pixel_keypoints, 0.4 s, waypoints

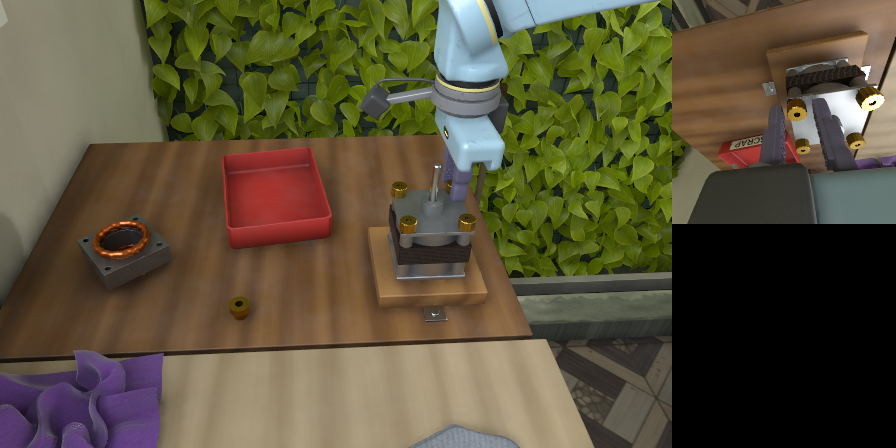R 132 -56 634, -1 78 63, 9 63 -77, 26. Camera 463, 1 -77 -63

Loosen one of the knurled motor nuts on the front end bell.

R642279494637417486611439504
